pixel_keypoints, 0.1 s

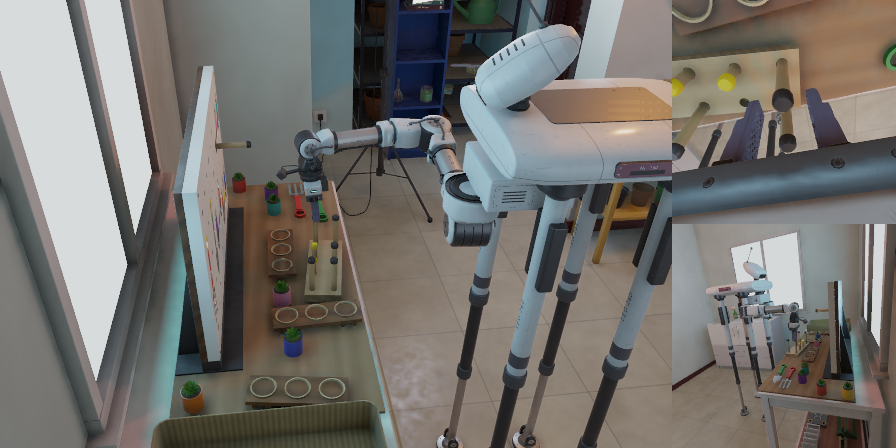R -61 -33 1799, 8 83 56, -12 -55 83, 43. Base. Camera 1116, 0 -83 -55

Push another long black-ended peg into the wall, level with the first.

R475436505480492514479486495 B500500500
